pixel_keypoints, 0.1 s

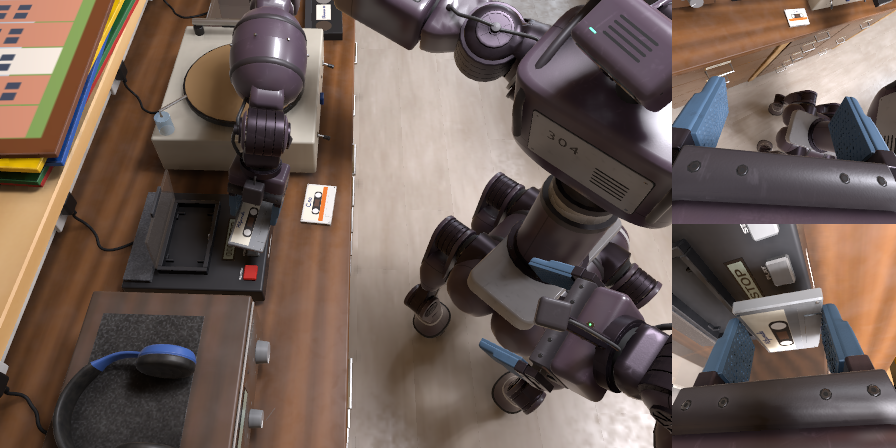R -146 -27 931, -19 68 71, 97 24 3, 63. L 201 95 552, -52 -20 83, 57 -80 16, 94. Camera 892, 0 -55 -83

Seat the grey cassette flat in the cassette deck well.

R407399510383471503422481510 L794700500
